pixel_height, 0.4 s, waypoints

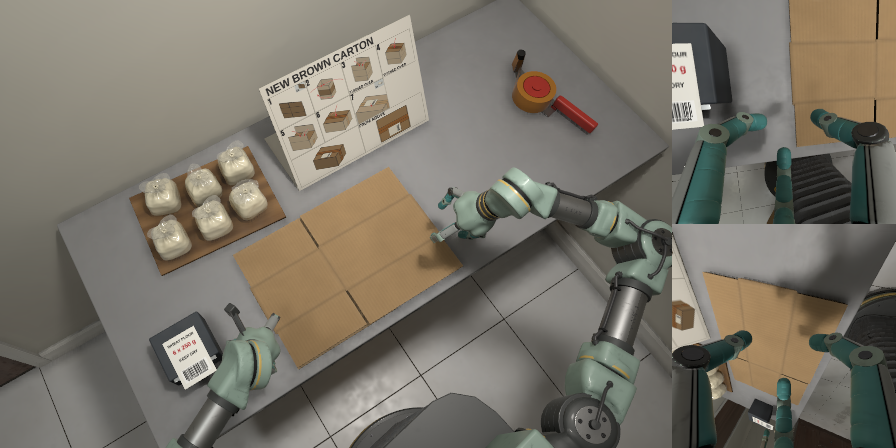R 249 1093 473, -35 93 12, 15 19 -97, 70, tips 0 -48 147, 35 20 146, -35 20 146. L -159 1123 220, -4 94 35, 52 -28 81, 53, tips 0 42 147, 26 -15 147, -26 -15 147. Base. Camera 1252, 0 92 40, 100 0 0

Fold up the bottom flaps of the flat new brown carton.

R450210143519468507511t500500500i507504501m493504501 L258333128512490497472t500479499i490506499m510506499
